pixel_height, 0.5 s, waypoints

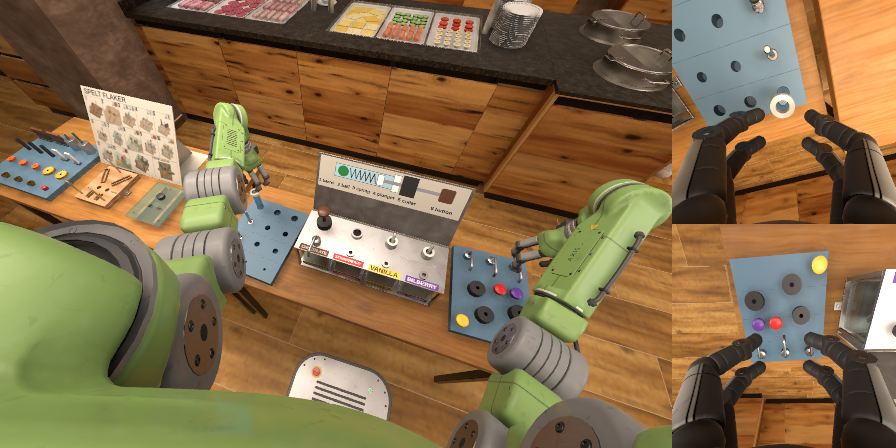R 494 598 262, 0 100 0, -95 0 32, 46, tips 18 -31 147, 18 31 146, -18 31 146, -18 -31 146. L -289 683 624, 0 100 0, -78 0 63, 44, tips 18 30 147, 18 -30 147, -18 -30 147, -18 30 147. Base. Camera 834, 0 84 55, 100 0 0

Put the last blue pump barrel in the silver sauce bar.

R531265236500500500501t500500500i500501500m500501500r500499500 L257187116500500500499t500500500i500500500m500500500r500499500 B500500500
